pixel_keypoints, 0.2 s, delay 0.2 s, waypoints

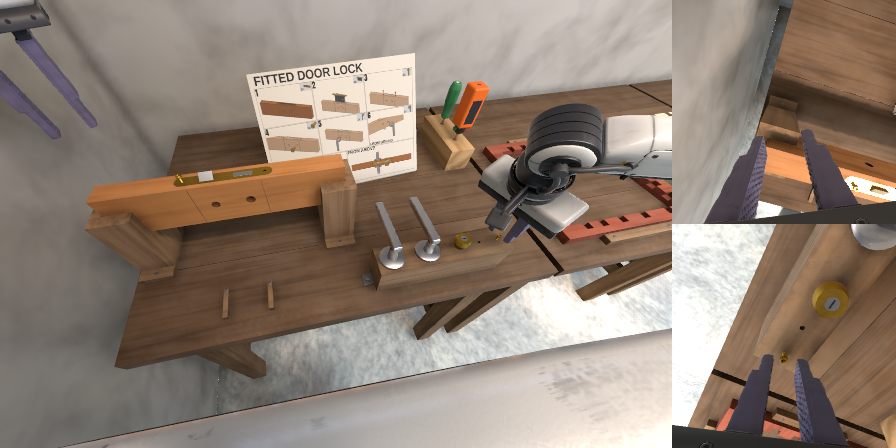R 332 12 502, 32 40 86, -53 -68 51, 24. L -416 -158 395, 0 60 80, 80 -48 36, 38. Base. Head -10 53. Camera 519, 0 -60 -80

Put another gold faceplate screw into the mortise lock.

R680474520672525517653503516 L151209500256339500212358500 B500500500
